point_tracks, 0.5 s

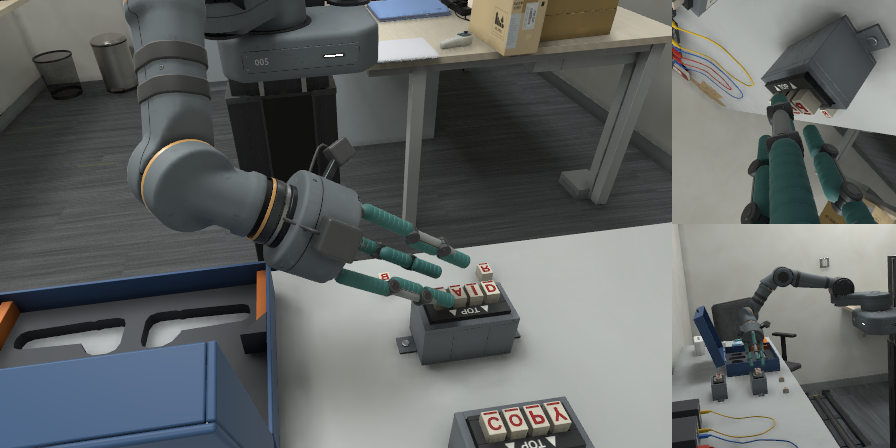R 120 58 531, 86 33 38, -49 73 47, 38. Camera 490, -5 -79 -61
0: (350.8, 241.1, 0.485)
1: (457.0, 256.3, 0.517)
2: (426.3, 291.4, 0.544)

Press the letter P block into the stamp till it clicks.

0: (391.6, 202.4, 0.459)
1: (469.4, 256.6, 0.518)
2: (424.0, 282.6, 0.533)
